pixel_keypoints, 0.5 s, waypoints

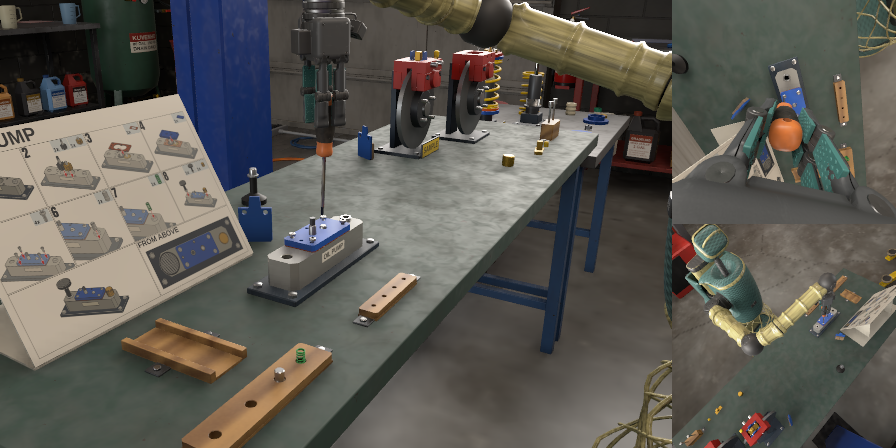R -19 -178 1042, 0 93 36, 44 32 -84, 31. Camera 453, 0 -93 -36

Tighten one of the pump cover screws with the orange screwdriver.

R489223503483335499493342506
